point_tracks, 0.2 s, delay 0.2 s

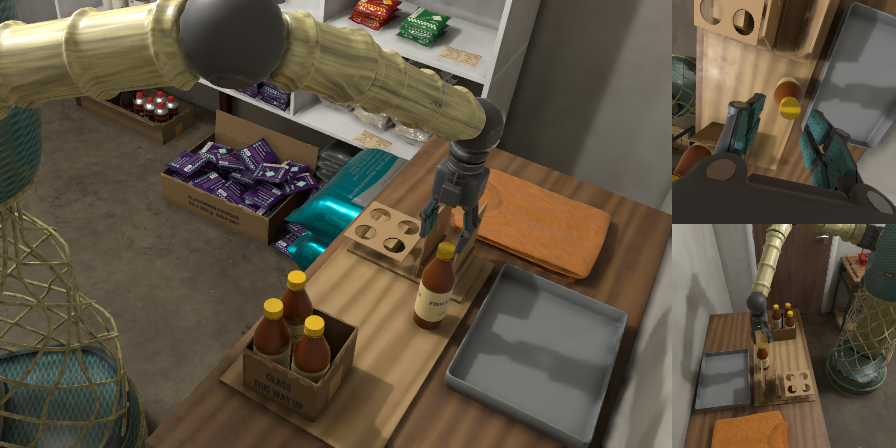R 202 14 1222, -10 75 65, 86 40 -33, 58. Camera 1051, 9 -75 -66
0: (459.8, 178.4, 1.144)
1: (426.2, 222.1, 1.235)
2: (464.9, 239.2, 1.210)

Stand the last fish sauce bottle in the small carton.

0: (463.7, 177.7, 1.146)
1: (430.7, 221.6, 1.238)
2: (469.5, 238.2, 1.212)
